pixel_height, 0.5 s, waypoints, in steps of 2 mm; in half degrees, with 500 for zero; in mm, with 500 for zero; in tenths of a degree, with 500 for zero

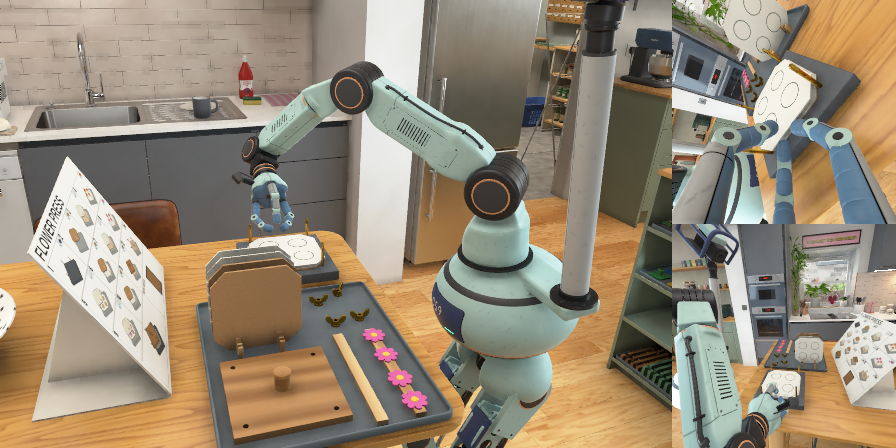R -127 537 1207, 25 40 -88, -14 91 38, 18, tips 0 -16 147, 15 9 147, -15 9 147. Base. Camera 1545, 1 40 91, 100 -2 0

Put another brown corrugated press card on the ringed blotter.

R275214516513500504506t500496500i502502500m498501500 B500500500
